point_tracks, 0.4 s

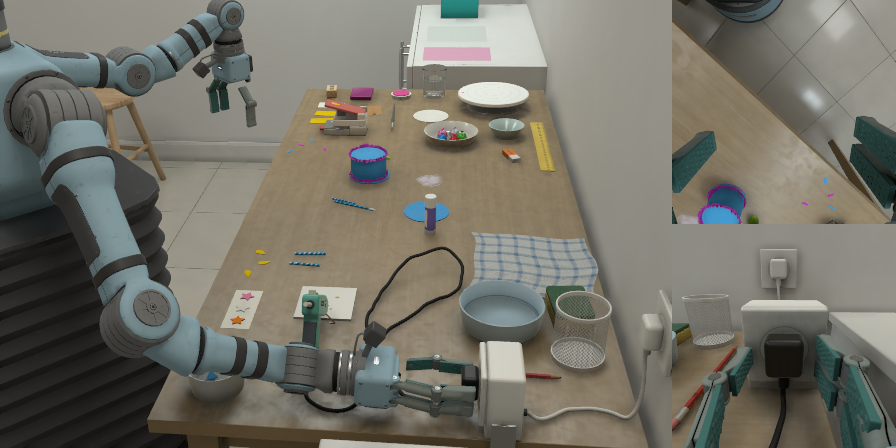R 176 223 1158, 99 8 -9, -11 47 -88, 62. L -222 -233 1822, 3 88 46, -61 -35 71, 120. Camera 802, -3 -88 -46
0: (374.9, 374.5, 1.168)
1: (459.8, 364.6, 1.193)
2: (460.9, 401.6, 1.122)
10: (229.4, 64.4, 1.766)
11: (218.2, 109.4, 1.872)
12: (251.7, 125.8, 1.773)

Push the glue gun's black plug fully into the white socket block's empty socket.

0: (362.3, 369.2, 1.166)
1: (447.6, 358.6, 1.193)
2: (448.0, 397.0, 1.118)
10: (229.3, 64.4, 1.766)
11: (218.1, 109.4, 1.872)
12: (251.6, 125.8, 1.772)
